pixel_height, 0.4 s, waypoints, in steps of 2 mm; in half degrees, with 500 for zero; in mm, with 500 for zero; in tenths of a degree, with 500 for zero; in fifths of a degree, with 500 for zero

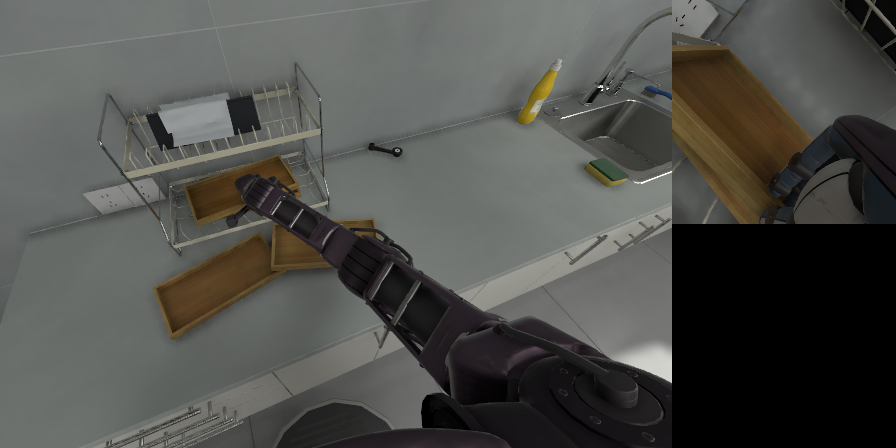R -226 552 507, -12 95 28, -55 -30 78, 2, tips 11 28 104, 19 43 106, 2 42 103, -12 42 102, -23 40 92. Base. Head -16 52. Camera 1439, 0 79 61, 100 0 0

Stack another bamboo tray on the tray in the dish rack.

R248198446499503500498t502529486i497484493m503490494r502495497l500500500 B500500500
